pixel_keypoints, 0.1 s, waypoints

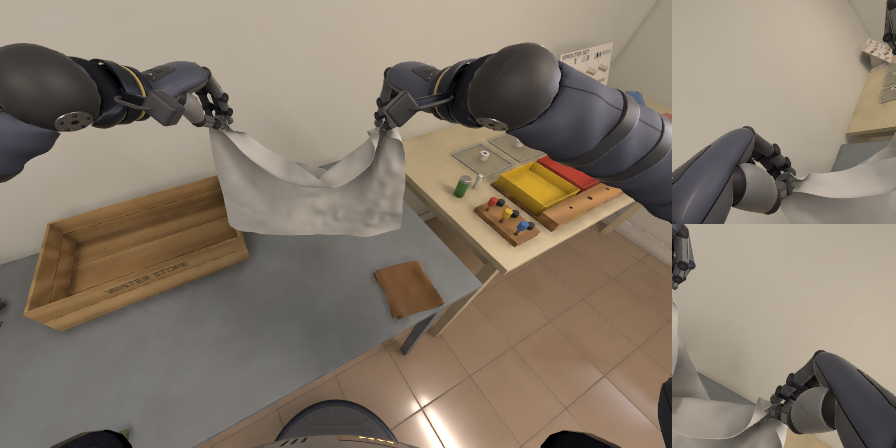R 83 -176 451, -18 23 96, -33 -93 16, 0, tips 15 39 125, 23 51 126, 3 50 126, -12 47 122, -27 49 109. L -196 -176 450, 15 23 96, -29 94 -17, 0, tips 15 -44 122, 22 -55 125, 4 -55 124, -13 -51 122, -28 -53 110. Base. Head 0 50. Camera 704, 0 -64 -77

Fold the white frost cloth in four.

R580261500549354500545339500t503521492i497488496m501495497r500500500l500500500 L332261501382355499389336501t502490496i499508497m501502500r500499500l500500500 B500500501 E500501
